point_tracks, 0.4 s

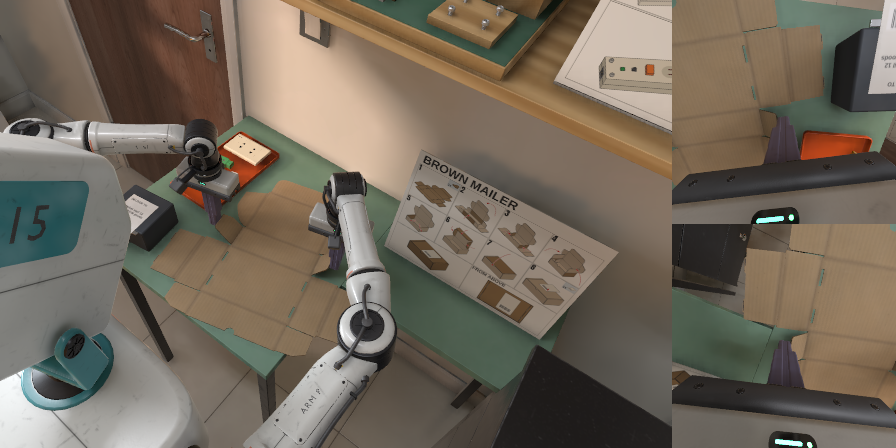R -1 90 1073, -8 61 79, -93 -33 16, 0. L -293 -13 1122, -10 61 79, -93 -34 15, 0. Base. Camera 955, 9 -61 -79
0: (339.2, 231.1, 0.978)
1: (338.5, 263.3, 1.071)
2: (330.5, 260.4, 1.075)
10: (208.5, 184.5, 1.027)
11: (210.7, 216.3, 1.123)
12: (218.1, 219.1, 1.120)
base: (0.000, 0.000, 0.000)

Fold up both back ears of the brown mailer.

0: (325.0, 226.6, 0.985)
1: (318.0, 256.4, 1.080)
2: (310.3, 252.7, 1.081)
10: (221.7, 189.5, 1.023)
11: (229.8, 223.4, 1.117)
12: (237.0, 225.4, 1.111)
